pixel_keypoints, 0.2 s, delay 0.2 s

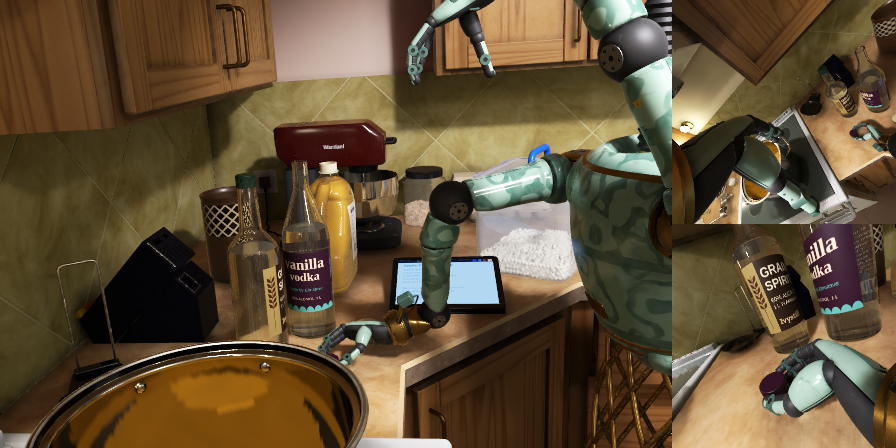R -8 235 1095, -64 57 -51, -69 -15 71, 30, tips 13 17 104, 18 59 105, 3 58 106. L 154 -200 836, 7 96 26, 100 -8 2, 81, tips 13 10 103, 18 -89 104, 3 -89 105. Camera 1448, -7 -96 -26

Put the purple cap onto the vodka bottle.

R537596496502665501489656491t501514497i500491498m500494498 L612137500651270500577278500
